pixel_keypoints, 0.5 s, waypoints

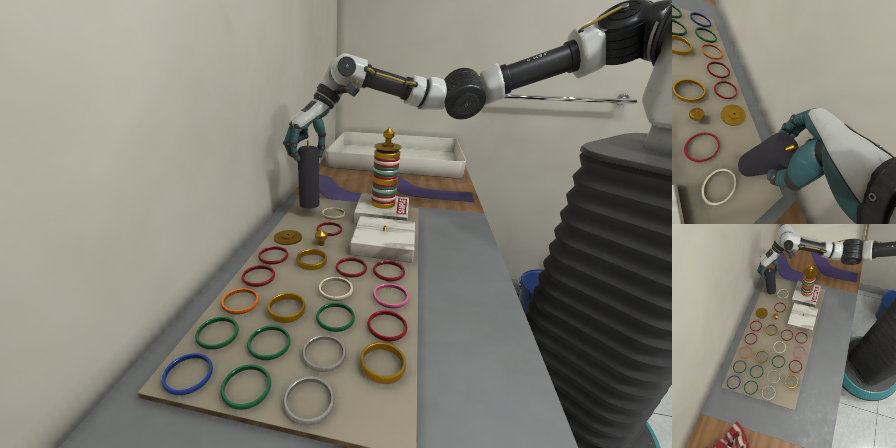R -78 -187 914, -1 89 45, -89 19 -40, 50, tips 15 11 124, 24 77 126, 6 76 125, -10 41 58, -22 41 52. Base. Camera 438, 2 -89 -45

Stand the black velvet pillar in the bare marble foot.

R488318424495390436480396423t501522497i498488498m500491498r500502498l500500500 B501500501
